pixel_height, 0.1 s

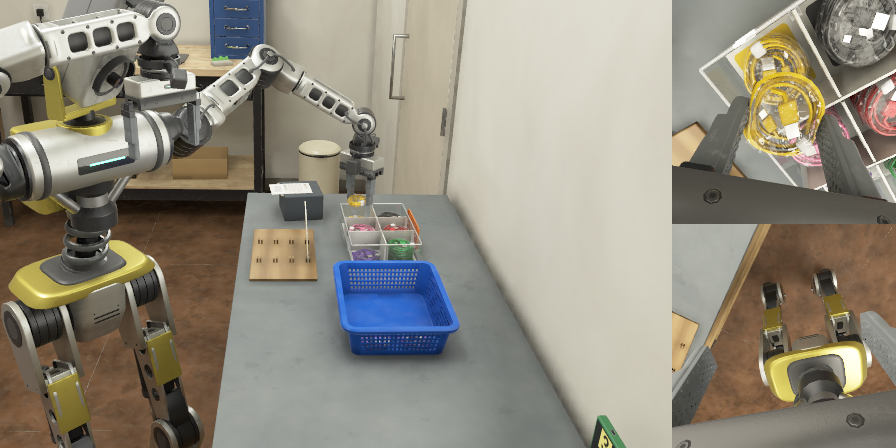R -284 385 1168, 0 100 0, -69 0 -72, 110. L 89 700 1735, 0 100 0, 78 0 -63, 52. Base. Camera 805, 1 41 91, 100 -4 0

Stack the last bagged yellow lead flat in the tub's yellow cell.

R164144419 L359198094501501500499 B500500500
